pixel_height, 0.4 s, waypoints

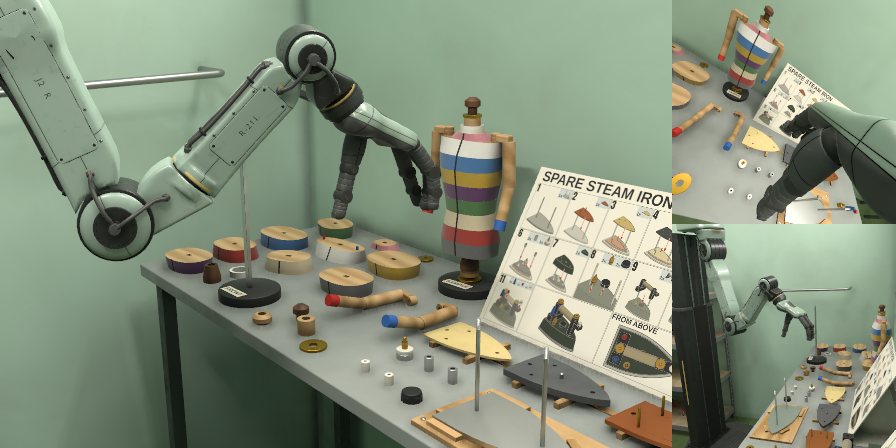R 59 324 1261, 0 100 0, 90 0 43, 115, tips 19 -13 148, 27 125 149, 5 126 150, -16 126 145. Base. Camera 598, -1 27 96, 100 2 0

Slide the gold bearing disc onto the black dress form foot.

R380202274500500500482i495500500m501448482r500451492
